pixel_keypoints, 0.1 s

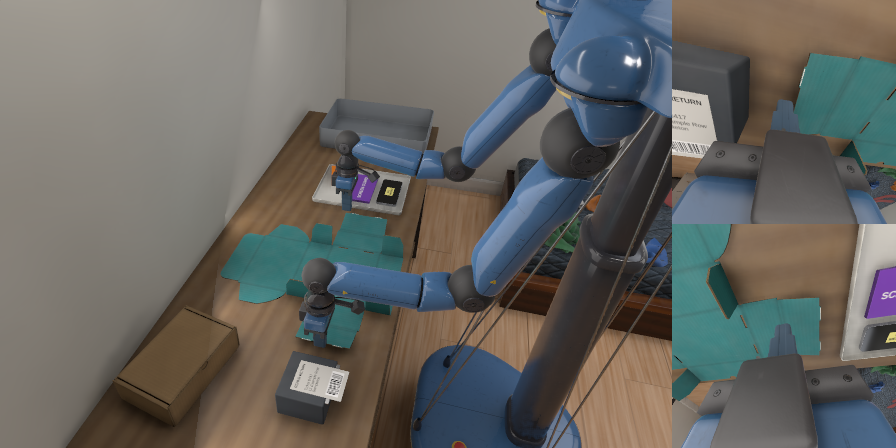R 35 -57 1520, 1 80 60, 25 -58 77, 0. L -38 285 1164, -1 78 62, 25 -60 76, 0. Base. Camera 1004, 1 -78 -63

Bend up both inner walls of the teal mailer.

R522424523520473524522467523 L483623500
